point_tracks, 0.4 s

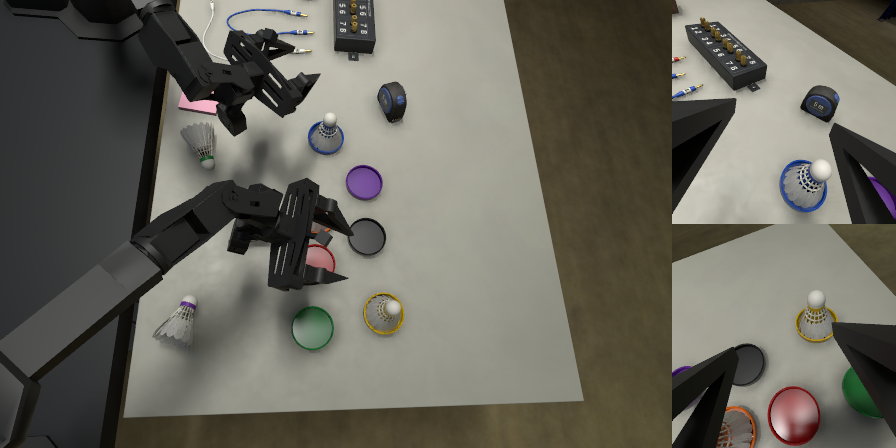R 8 45 591, 68 36 64, -14 92 -37, 66. L -59 -270 681, 61 -39 69, 65 74 -15, 66. Camera 737, 13 -32 -94
0: (277.7, 224.2, 0.515)
1: (344.5, 226.5, 0.607)
2: (336.7, 281.7, 0.575)
10: (246.7, 73.5, 0.598)
11: (316.6, 81.4, 0.674)
12: (284.3, 46.9, 0.687)

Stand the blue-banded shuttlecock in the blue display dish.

done
